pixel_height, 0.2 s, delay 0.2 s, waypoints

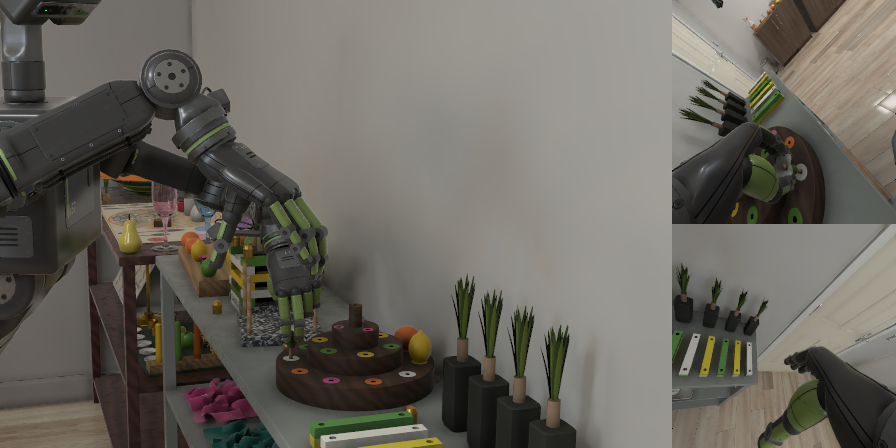R -76 262 1104, 0 100 0, 97 0 -24, 96, tips 15 -12 123, 21 106 124, 4 106 125, -13 107 122, -28 104 102. L -71 499 1599, 11 99 2, -27 2 96, 13, tips 15 -31 124, 24 -59 125, 6 -60 125, -10 -43 56, -22 -42 50. Base. Camera 580, 0 19 98, 100 -1 0

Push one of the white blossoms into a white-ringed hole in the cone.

R266262317500499500500 L290338071500500500487t501487497i499505499m500509496r500500500l500500500 B500500500
